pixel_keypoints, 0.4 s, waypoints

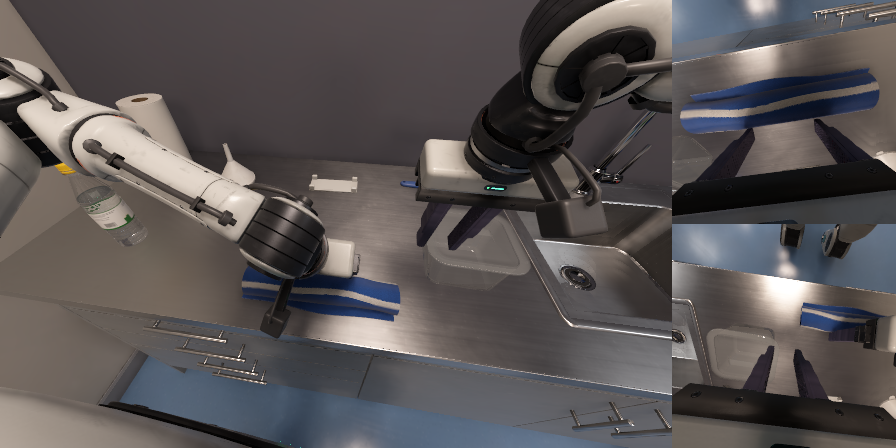R 158 22 359, 4 51 86, -99 -11 11, 36. L -29 82 463, 8 27 96, -99 -11 11, 110. Base. Camera 1349, 0 -71 -71

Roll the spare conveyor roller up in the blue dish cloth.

R637447501 L476524489451563458516576458 B500500500
